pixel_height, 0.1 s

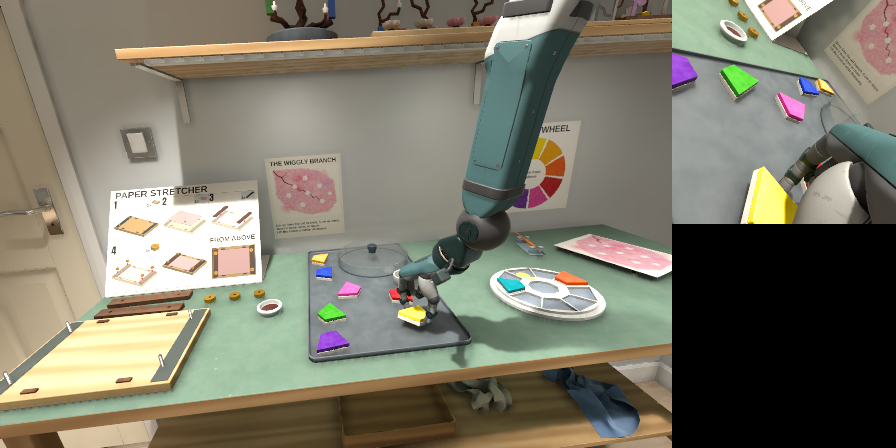R 141 369 532, 0 100 0, -55 0 83, 26, tips 15 18 124, 15 73 125, 6 45 67. Base. Camera 406, -2 31 95, 100 6 0

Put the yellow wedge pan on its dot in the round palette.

R426293068501505499485t500505499i501494499m500500500 B500500500
